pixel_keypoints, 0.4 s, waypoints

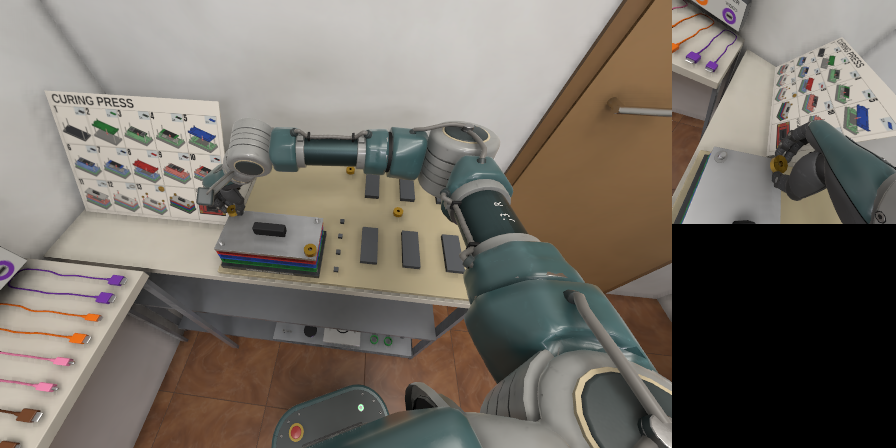R -237 -36 600, -1 58 81, -89 -37 26, 19, tips 14 30 124, 24 64 125, 7 63 125, -10 43 56, -22 42 51. Base. Head -17 53. Camera 569, 0 -59 -80

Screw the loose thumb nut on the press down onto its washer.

R376416499398480498394471500t505517495i498490497m500495498r500500500l500500500 E500500
